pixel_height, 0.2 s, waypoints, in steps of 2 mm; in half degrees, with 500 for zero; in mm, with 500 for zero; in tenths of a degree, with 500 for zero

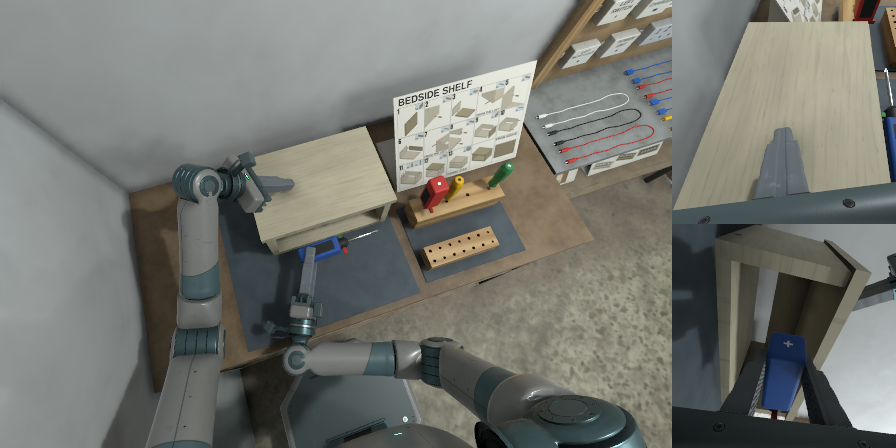R -61 853 231, 11 -4 99, -8 -100 -3, 41. L -121 766 392, 56 74 37, 55 1 -84, 0. Base. Camera 1810, 0 94 35, 100 0 0

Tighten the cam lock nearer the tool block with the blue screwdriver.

R309239480504500500490 L288186515498500501501 B500500500
